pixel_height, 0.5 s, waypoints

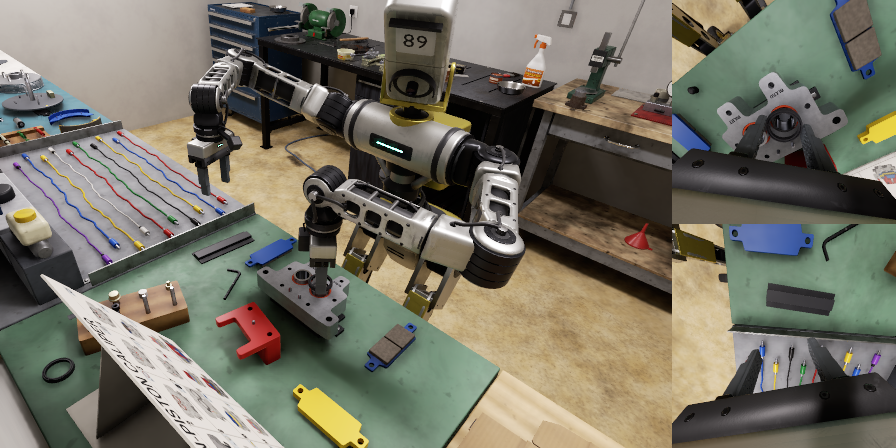R -263 516 917, 0 100 0, -42 0 -91, 64. L 3 566 644, 0 100 0, 4 0 -100, 48. Base. Camera 664, 3 56 83, 100 -6 0

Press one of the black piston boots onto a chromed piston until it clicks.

R215182148499500501500 L319282084500500500491 B500500500
